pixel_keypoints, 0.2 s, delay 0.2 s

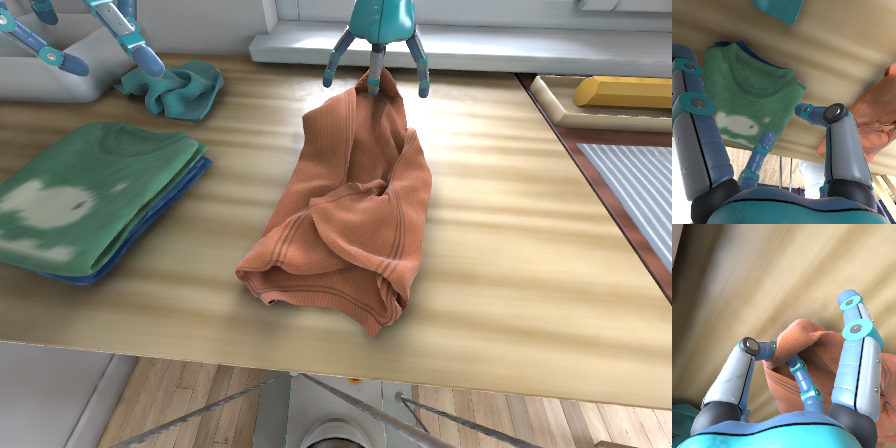R 61 -216 376, 3 44 90, -21 88 -43, 0, tips 0 -5 120, 75 0 122, 0 6 119, -75 0 122. L -220 -163 226, 0 57 82, 58 -67 47, 36, tips 0 25 123, 96 0 109, 0 -24 123, -93 0 111. Base. Head 0 56. Camera 240, 0 -56 -83

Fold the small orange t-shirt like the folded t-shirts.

R550147505538288505537300505t500523481i500500500m500468468r500500500 L113057500294227496238255505t500500500i500500500m500500500r497500497
